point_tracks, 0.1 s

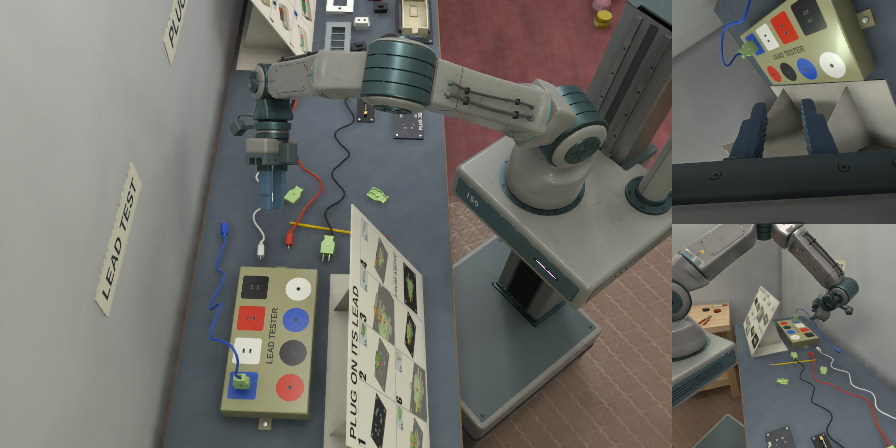R -120 -38 1256, -1 100 10, 48 -8 88, 31. Base. Camera 1238, -1 -54 -84
0: (271.6, 138.6, 1.244)
1: (263.8, 203.4, 1.233)
2: (278.9, 202.0, 1.278)
base: (0.000, 0.000, 0.000)

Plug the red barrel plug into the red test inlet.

0: (274.9, 139.1, 1.267)
1: (265.4, 202.6, 1.258)
2: (283.7, 201.4, 1.298)
